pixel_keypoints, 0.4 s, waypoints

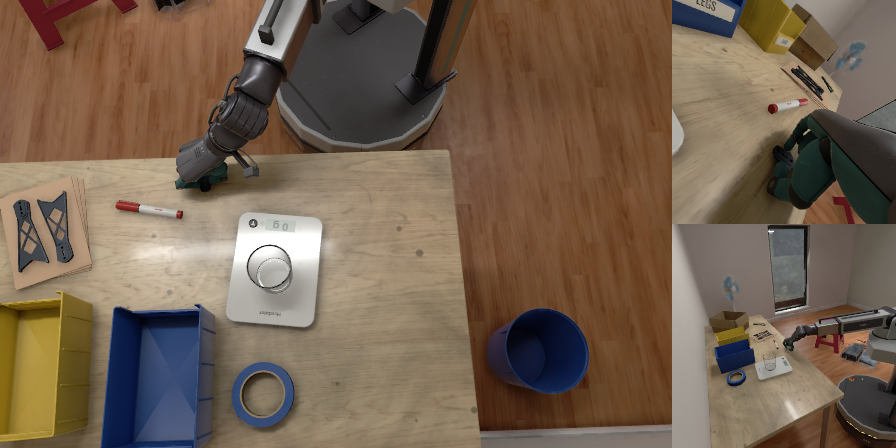R -275 -84 1076, -6 31 95, -95 29 -15, 4, tips 17 30 103, 18 64 105, 7 32 76, -8 29 69, -17 31 60. Camera 1003, 0 -29 -96

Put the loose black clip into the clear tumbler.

R356402496373437496365439497t500500500i501495498m500501498r500500497l500500500
